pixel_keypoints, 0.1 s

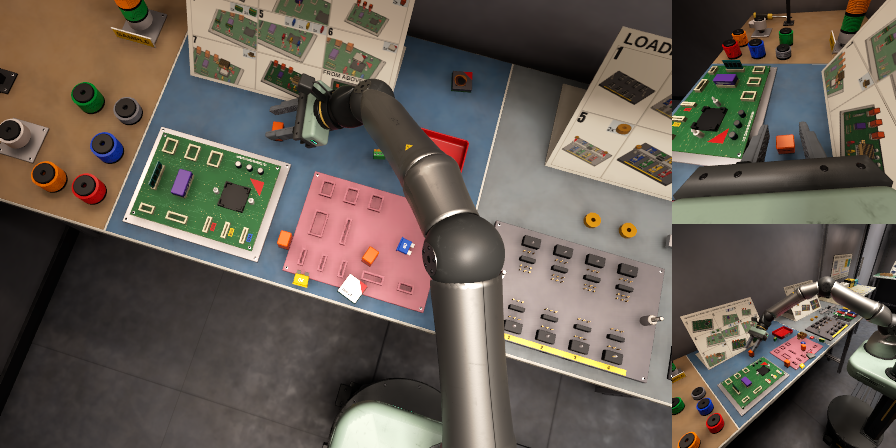R -118 -197 1072, -81 5 59, 12 -96 25, 42. Base. Camera 1048, 0 -25 -97

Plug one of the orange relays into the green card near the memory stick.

R487337512
